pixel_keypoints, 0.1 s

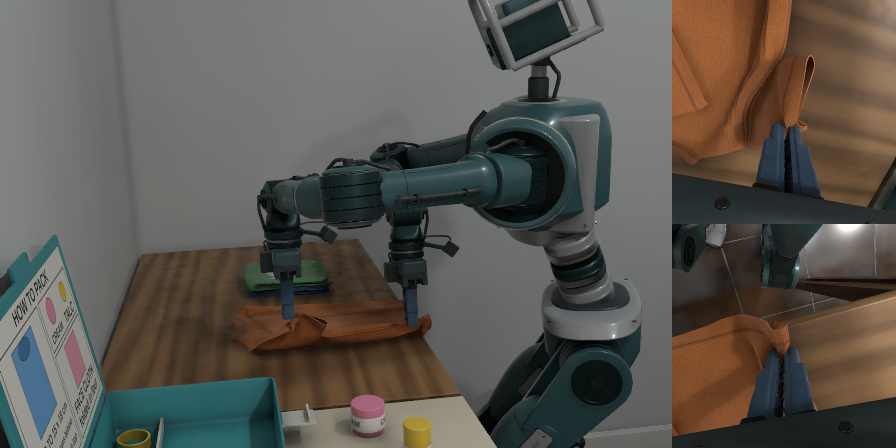R 145 183 1488, 7 99 8, 13 7 -99, 4. L -86 158 1402, 5 99 16, 14 15 -98, 3. Base. Camera 579, -3 -97 -24

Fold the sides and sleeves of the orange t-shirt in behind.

R569546506572637500574639504 L447521512451620507450615511 B500500500
